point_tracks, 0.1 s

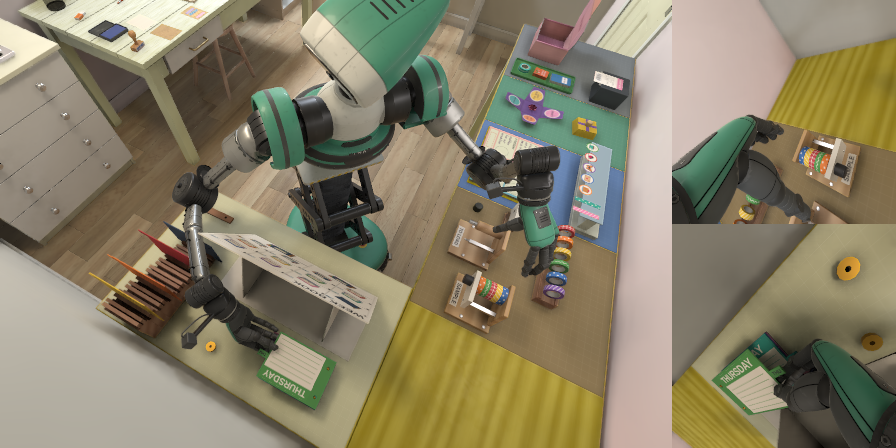R -156 302 825, 89 45 8, -34 53 78, 0, tips 16 43 124, 21 54 126, 5 53 125, -12 50 121, -28 51 109. L 409 60 778, -5 49 87, -39 -81 44, 96, tips 15 12 123, 21 -106 124, 4 -106 125, -13 -107 122, -28 -104 102. Base. Camera 1739, 5 -49 -87
0: (226.9, 324.8, 0.816)
1: (272.2, 344.7, 0.817)
2: (270.7, 346.7, 0.833)
3: (0.016, 0.043, 0.124)
4: (0.021, 0.054, 0.126)
5: (0.005, 0.053, 0.125)
6: (-0.012, 0.050, 0.121)
7: (-0.028, 0.051, 0.109)
10: (541.6, 223.7, 0.674)
11: (496.3, 228.5, 0.803)
12: (527.1, 270.9, 0.753)
13: (0.015, 0.012, 0.123)
14: (0.021, -0.106, 0.124)
15: (0.004, -0.106, 0.125)
16: (-0.013, -0.107, 0.122)
17: (-0.028, -0.104, 0.102)
base: (0.000, 0.000, 0.000)

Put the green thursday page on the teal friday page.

0: (227.6, 325.6, 0.823)
1: (272.6, 345.4, 0.824)
2: (271.0, 347.3, 0.840)
3: (0.019, 0.080, 0.102)
4: (0.019, 0.029, 0.113)
5: (0.005, 0.043, 0.120)
6: (-0.012, 0.046, 0.119)
7: (-0.027, 0.051, 0.109)
10: (541.5, 223.7, 0.674)
11: (496.3, 228.5, 0.803)
12: (527.0, 270.8, 0.753)
